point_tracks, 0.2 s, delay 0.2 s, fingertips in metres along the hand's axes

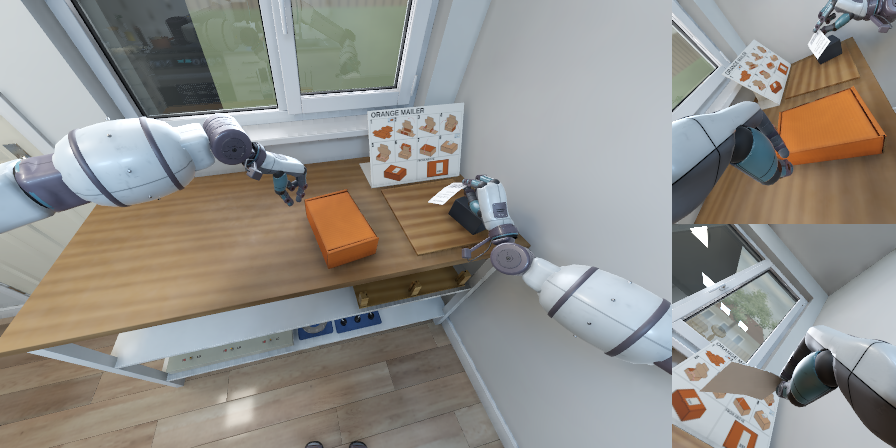R 410 -122 697, -2 -53 85, -12 -84 -53, 0, tips 21 48 153, 25 64 155, 9 55 81. L -128 -78 682, 1 67 74, -75 50 -43, 0, tips 21 -44 153, 25 -72 155, 9 -54 93. Base. Head 0 48. Camera 621, 0 -67 -74
0: (490.3, 201.1, 0.595)
1: (466.2, 186.8, 0.702)
2: (467.4, 180.8, 0.692)
3 thumb: (0.021, 0.048, 0.153)
4 index: (0.025, 0.064, 0.155)
5 middle: (0.009, 0.055, 0.081)
10: (286.1, 163.3, 0.593)
11: (290.3, 198.9, 0.678)
12: (295.7, 196.0, 0.687)
13 thumb: (0.021, -0.044, 0.153)
14 index: (0.025, -0.072, 0.155)
15 middle: (0.009, -0.054, 0.093)
base: (0.000, 0.000, 0.000)
head: (0.000, 0.839)

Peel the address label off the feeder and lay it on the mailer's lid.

0: (453.9, 203.2, 0.587)
1: (435.3, 189.6, 0.696)
2: (436.8, 183.5, 0.686)
3 thumb: (0.025, 0.054, 0.151)
4 index: (0.025, 0.060, 0.154)
5 middle: (0.009, 0.055, 0.080)
10: (286.3, 163.1, 0.593)
11: (290.4, 198.7, 0.678)
12: (295.9, 195.8, 0.686)
